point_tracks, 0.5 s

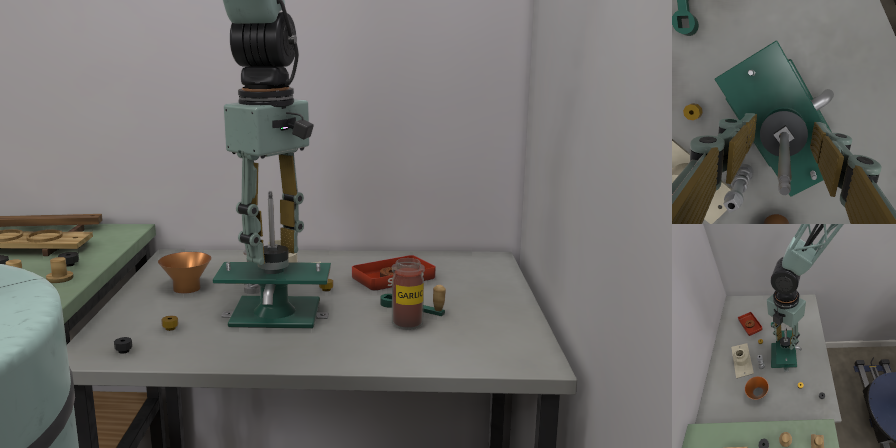R -108 33 1284, 2 96 27, -67 21 -71, 67. Base. Camera 512, -1 -96 -27
0: (268.5, 173.7, 1.252)
1: (289.5, 236.9, 1.315)
2: (252.5, 248.6, 1.253)
base: (0.000, 0.000, 0.000)

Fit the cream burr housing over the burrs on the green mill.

0: (266.6, 130.8, 1.232)
1: (288.2, 197.0, 1.295)
2: (250.3, 207.0, 1.233)
